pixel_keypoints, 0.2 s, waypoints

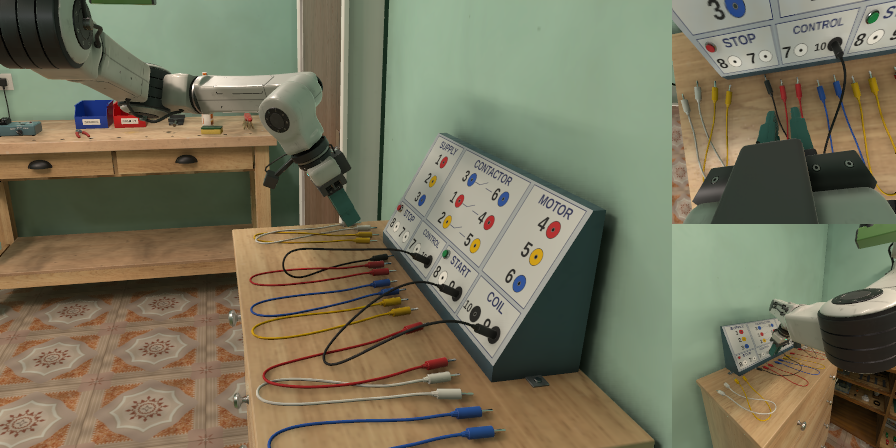R 24 -16 1065, 48 78 40, 24 33 -91, 20. Base. Camera 451, 1 -94 -33

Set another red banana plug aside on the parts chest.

R487428513 B500500500
